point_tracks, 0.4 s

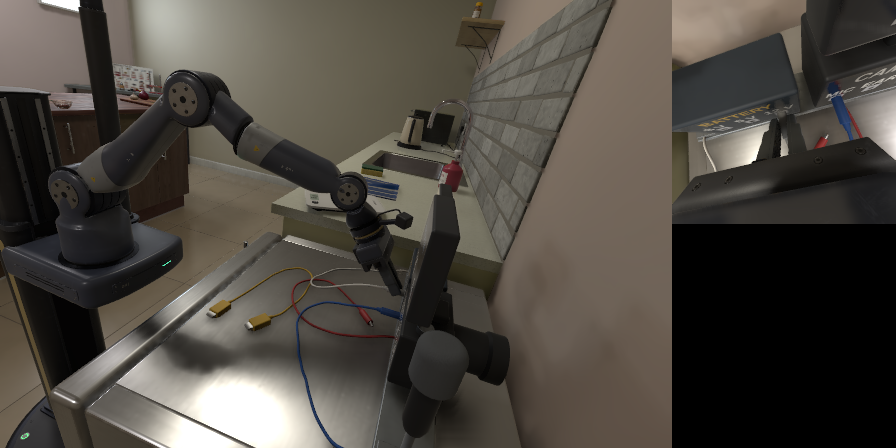R 124 132 645, 43 88 19, -30 34 -89, 12. Base. Camera 1386, 15 -91 -40
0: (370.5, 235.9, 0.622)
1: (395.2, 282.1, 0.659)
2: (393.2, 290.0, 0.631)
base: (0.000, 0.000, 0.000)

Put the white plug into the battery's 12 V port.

0: (371.4, 236.1, 0.621)
1: (396.2, 280.6, 0.665)
2: (393.4, 292.1, 0.624)
